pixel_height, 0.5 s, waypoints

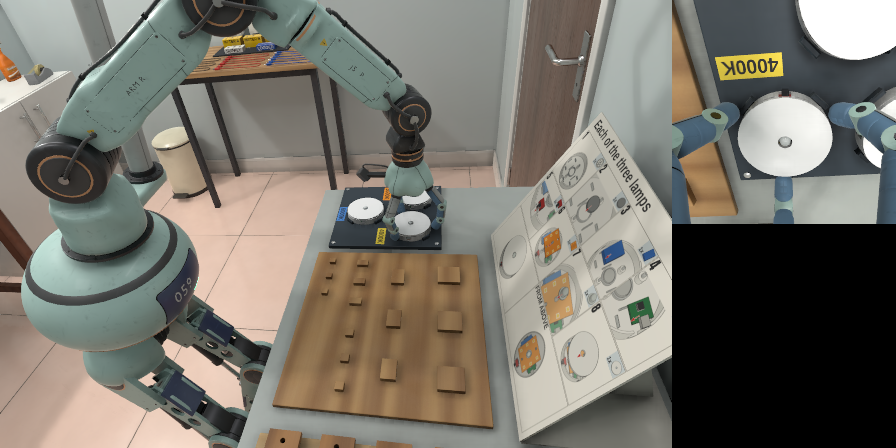R 74 586 734, -1 100 0, 70 1 72, 85, tips 0 -50 146, 43 25 146, -45 25 147. Base. Camera 617, -9 61 79, 99 14 0

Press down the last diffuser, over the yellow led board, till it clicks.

R409215046500500500475t500513500i489493500m511494500 B500500500
